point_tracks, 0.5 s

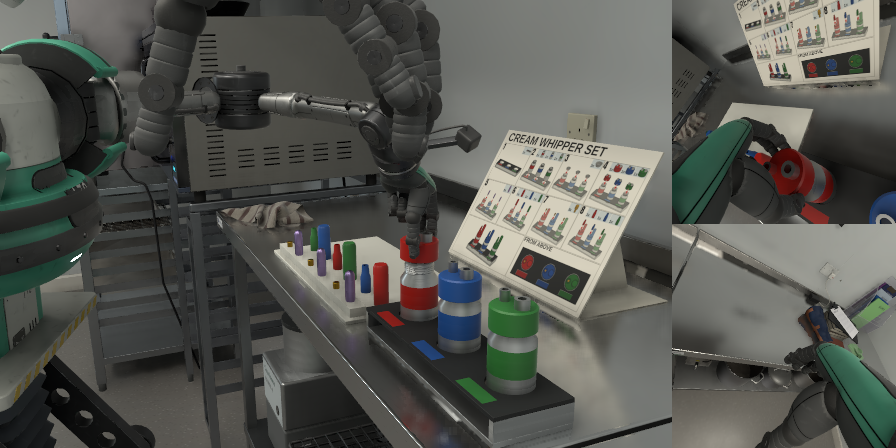R -27 -43 286, 3 97 24, 99 1 -14, 96, tips 15 -12 123, 21 106 124, 4 106 125, -13 107 122, -28 104 102. L 126 29 970, 3 97 24, -36 24 -90, 50, tips 16 -14 124, 24 -79 125, 6 -79 125, -10 -43 56, -22 -42 51. Base. Camera 426, -3 -97 -25
0: (260.6, -175.0, 0.257)
1: (151.1, 128.7, 0.294)
2: (406.2, 125.5, 0.278)
3: (0.015, -0.012, 0.123)
4: (0.021, 0.106, 0.124)
5: (0.004, 0.106, 0.125)
6: (-0.013, 0.107, 0.122)
7: (-0.028, 0.104, 0.102)
10: (418.4, 163.2, 0.941)
11: (412.5, 248.3, 0.938)
12: (423.9, 236.1, 1.001)
13: (0.016, -0.014, 0.124)
14: (0.024, -0.079, 0.125)
15: (0.006, -0.079, 0.125)
16: (-0.010, -0.043, 0.056)
17: (-0.022, -0.042, 0.051)
base: (0.000, 0.000, 0.000)

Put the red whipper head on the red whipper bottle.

0: (259.9, -175.1, 0.256)
1: (150.5, 128.9, 0.293)
2: (405.8, 125.7, 0.278)
10: (418.0, 172.2, 0.944)
11: (413.9, 255.6, 0.948)
12: (422.9, 245.3, 0.998)
13: (0.018, -0.044, 0.117)
14: (0.023, -0.063, 0.122)
15: (0.006, -0.065, 0.121)
16: (-0.011, -0.044, 0.055)
17: (-0.021, -0.042, 0.051)
